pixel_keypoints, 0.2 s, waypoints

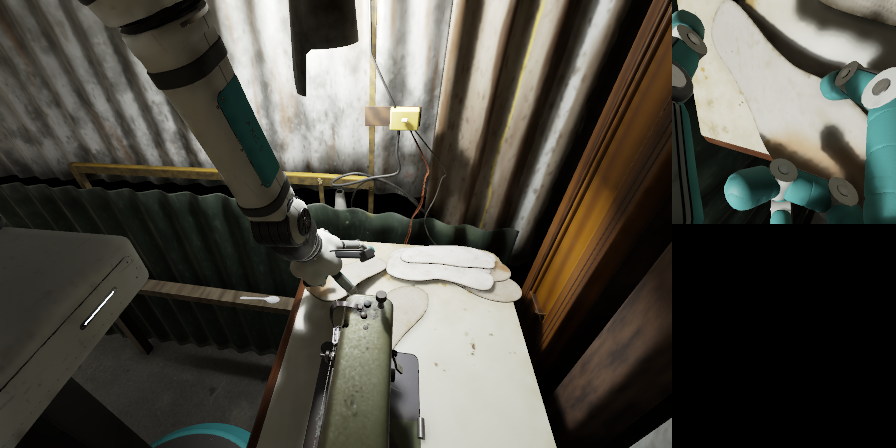R -5 103 692, 30 42 86, -84 54 2, 93, tips 0 -90 147, 48 -12 147, -12 -17 93, -33 41 148, -86 -28 147. Camera 589, -6 -78 -63

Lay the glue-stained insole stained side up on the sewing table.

R478560533516570530478606526t500500500i488506497m500500500r509493498l500500500
